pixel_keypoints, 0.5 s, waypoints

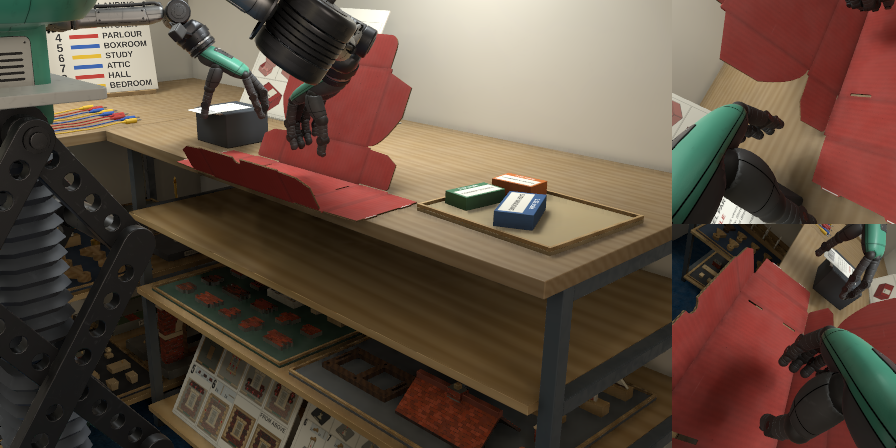R -48 -139 1386, 1 95 31, -62 -24 75, 57, tips 15 11 125, 21 83 126, 4 84 125, -12 84 121, -27 86 109. L -209 -227 1610, 1 95 32, -100 2 0, 96, tips 15 12 123, 21 -104 125, 4 -106 125, -12 -107 122, -28 -104 102. Base. Camera 1205, -1 -95 -32

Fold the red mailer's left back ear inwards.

R472333513488440512460426514t500500500i500500500m500500500r500500500l500500500 L412277501389365506440366496t500500500i500498500m500500500r500500500l500500500 B500500500
